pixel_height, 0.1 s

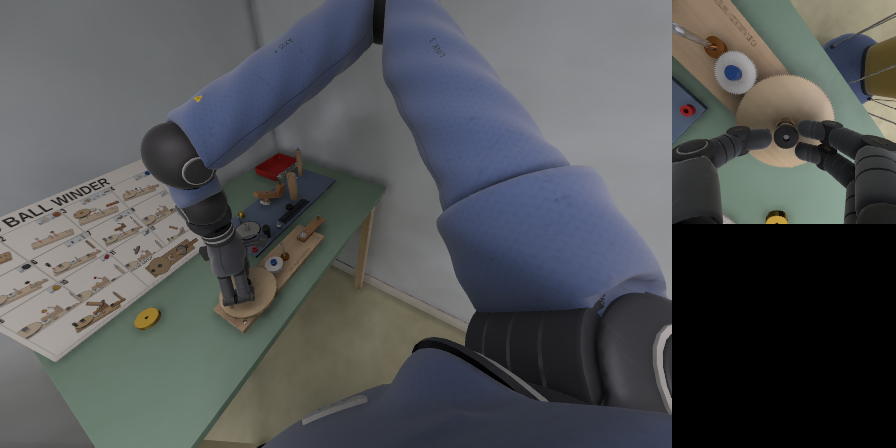R -232 511 298, 0 100 -2, 25 -2 -97, 28, tips 0 -26 159, 15 25 160, -15 24 161. Base. Camera 578, 0 70 71, 100 0 0

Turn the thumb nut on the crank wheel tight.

R244283066500452501500t500500500i500500500m500499500 B500500500
